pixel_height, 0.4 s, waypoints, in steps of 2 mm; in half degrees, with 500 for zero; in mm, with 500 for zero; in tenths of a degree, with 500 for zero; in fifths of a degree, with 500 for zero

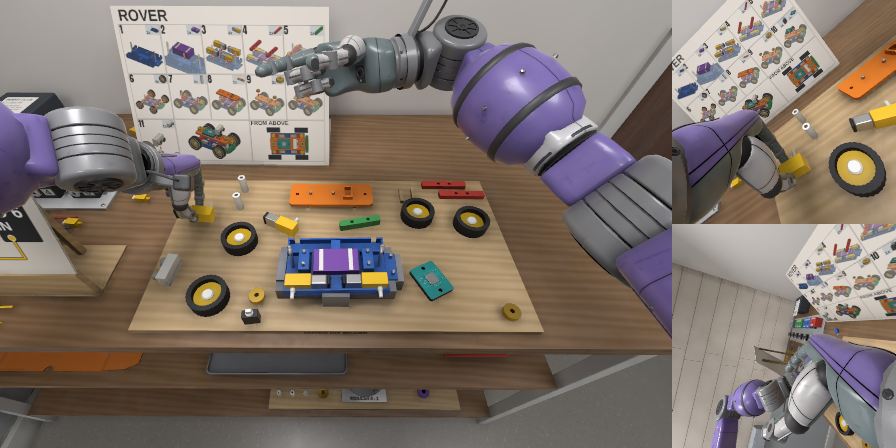R -53 156 365, -67 -20 -72, -73 35 58, 52, tips 15 1 124, 15 92 125, 7 44 75, -10 41 66. L -240 390 361, -6 100 0, -4 0 -100, 5, tips 15 -31 124, 16 -59 125, 6 -43 71, -10 -40 62. Base. Head 0 50. Camera 1252, 0 77 64, 100 0 0

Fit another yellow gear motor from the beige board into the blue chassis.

R281070546500500500499t500500500i500499500m500500500r500500499 L197199444498533515495t503473489i505526488m500500496r500499496 B500500500 E500500
